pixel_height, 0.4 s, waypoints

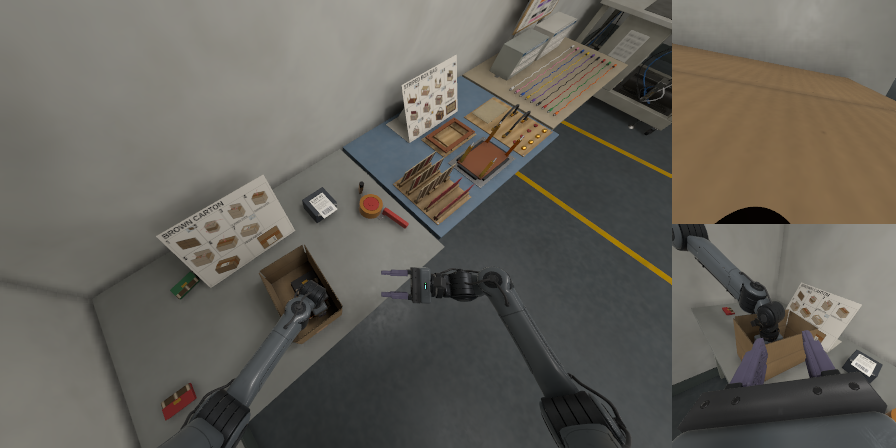R 143 709 166, -98 16 8, 2 -34 94, 50. L -74 977 148, -1 100 1, 53 1 -85, 71. Base. Head 0 63. Camera 1018, 0 89 45, 100 0 0

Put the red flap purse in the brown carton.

R384282309 L308294172525500491500 B500500500
